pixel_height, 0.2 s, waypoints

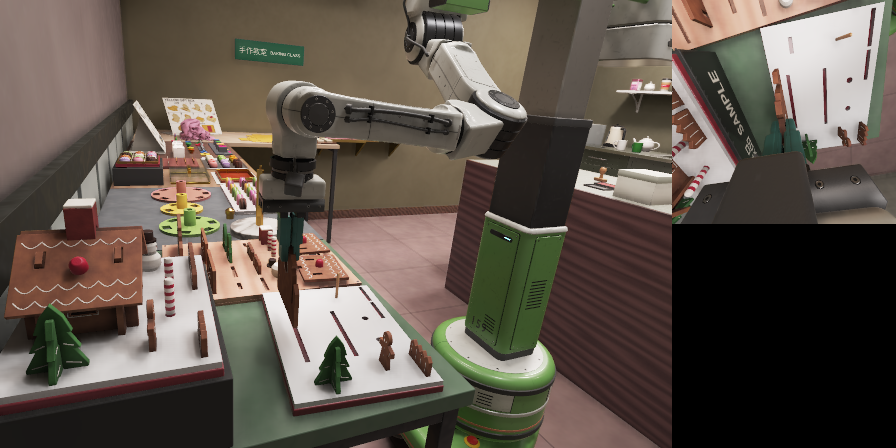R -57 253 621, 0 100 0, 95 0 31, 7. Base. Camera 404, 2 31 95, 100 -7 0

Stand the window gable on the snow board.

R300279109500501500501 B500500500
